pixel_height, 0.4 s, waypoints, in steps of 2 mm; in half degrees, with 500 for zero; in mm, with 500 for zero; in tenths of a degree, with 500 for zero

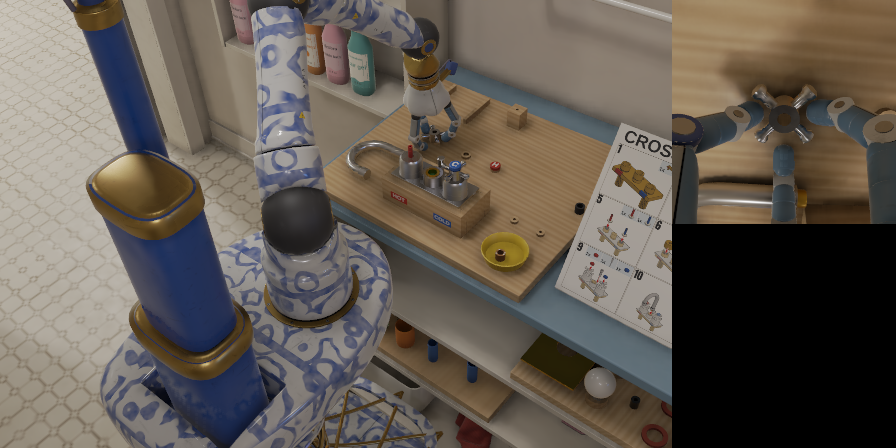R 93 1018 1270, 8 99 10, 35 6 -94, 38, tips 0 -26 146, 24 14 146, -23 13 147. Base. Camera 1799, -7 70 71, 99 10 0

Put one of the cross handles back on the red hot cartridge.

R430136390500500500485t500508500i494497500m506496500 B500500500
